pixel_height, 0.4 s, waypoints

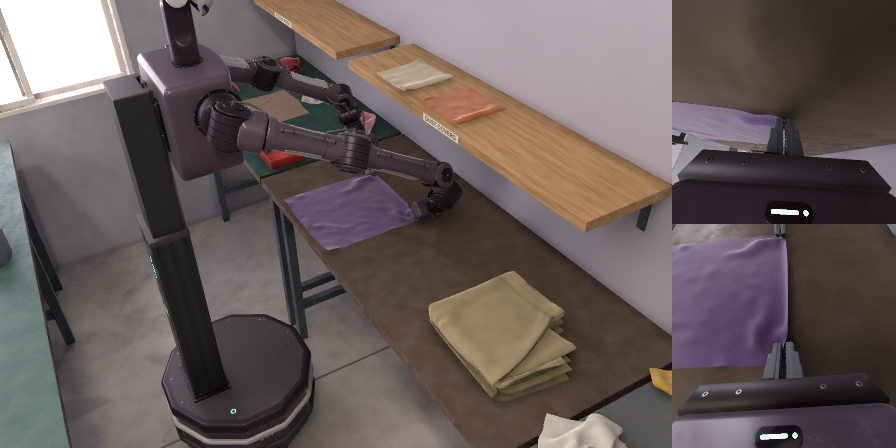R 169 1160 1599, -35 72 60, 88 2 48, 6. L 36 1160 1863, 28 71 -64, 90 3 43, 3. Base. Camera 1176, -4 59 80, 100 7 0

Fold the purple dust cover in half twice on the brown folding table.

R413215012499500501501 L367171013501500501503 B500500500
